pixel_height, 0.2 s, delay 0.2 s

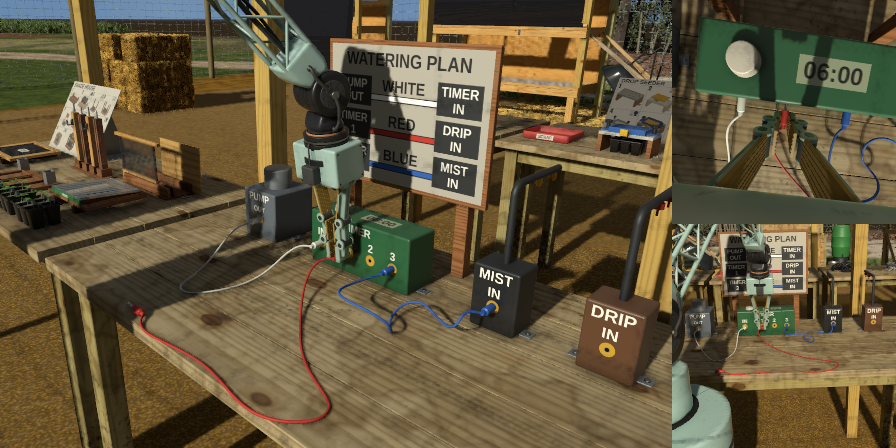R 7 467 1130, 10 99 10, 72 0 -70, 13. Base. Camera 538, 0 34 94, 100 -1 0

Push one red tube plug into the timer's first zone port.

R340247070500500500487 B500500500
